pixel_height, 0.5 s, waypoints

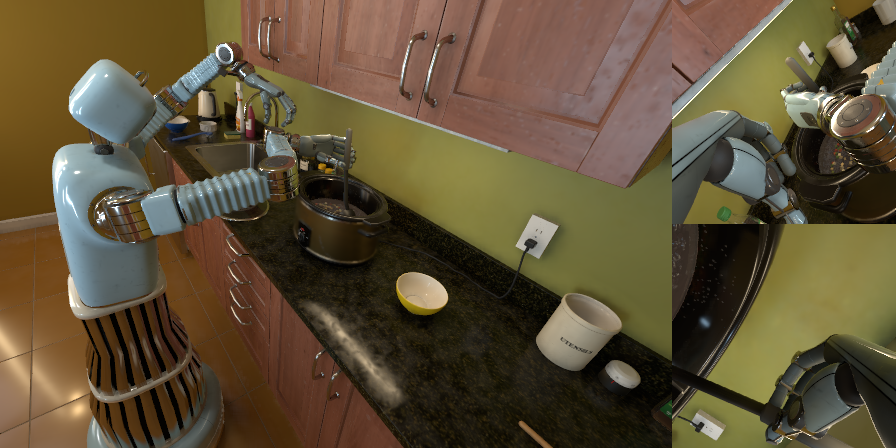R 74 342 947, 65 11 -75, 75 2 66, 16, tips 16 73 127, 24 106 128, 6 106 127, -11 106 123, -28 103 106. L -179 268 1085, 0 100 0, -99 0 12, 46, tips 16 -58 127, 25 -120 127, 6 -121 127, -11 -121 123, -27 -124 106. Camera 652, 7 52 85, 99 -13 0

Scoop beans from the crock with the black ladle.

R342163307503499503485t501516494i499491498m500494498r500497500l500500500 L274120384t500500500i500500500m500500500r500500500l500500500
